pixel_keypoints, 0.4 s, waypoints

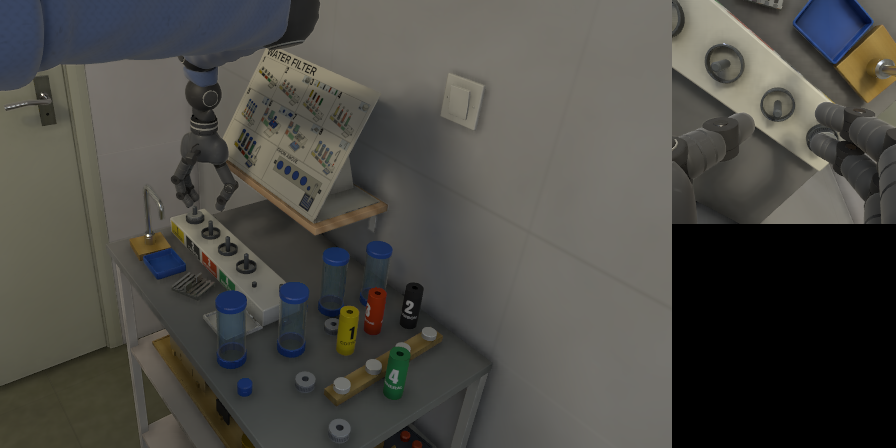R -312 -58 1360, -10 85 52, -96 -22 17, 50, tips 0 -37 177, 15 36 178, -15 35 178. Base. Camera 814, 8 -86 -51

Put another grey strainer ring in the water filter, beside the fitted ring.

R394416402411494410376487403t500500500i500500500m500499500 B500500500
